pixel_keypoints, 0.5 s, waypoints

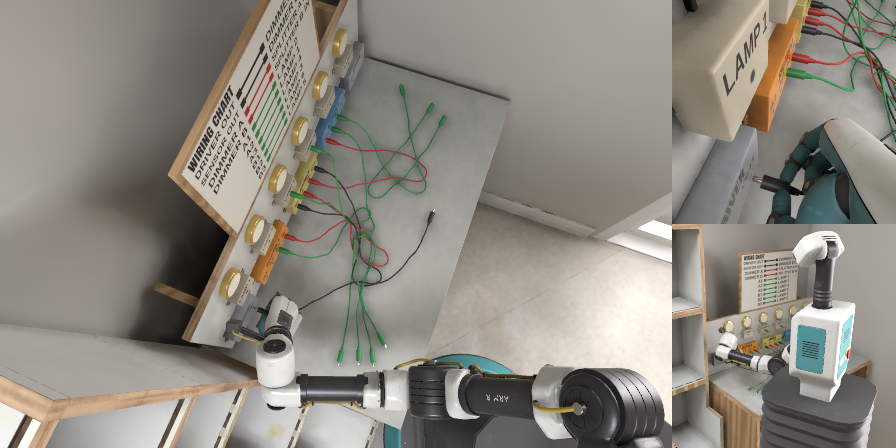R -164 210 1144, -43 19 88, 45 -80 39, 1, tips 18 35 106, 19 57 108, 6 45 63, -10 43 56, -22 42 51. Base. Camera 1985, -6 -28 -96

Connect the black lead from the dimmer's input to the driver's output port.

R444627495426633497428625495t502506498i501493496m500500500r500500500l500500500 B500500500
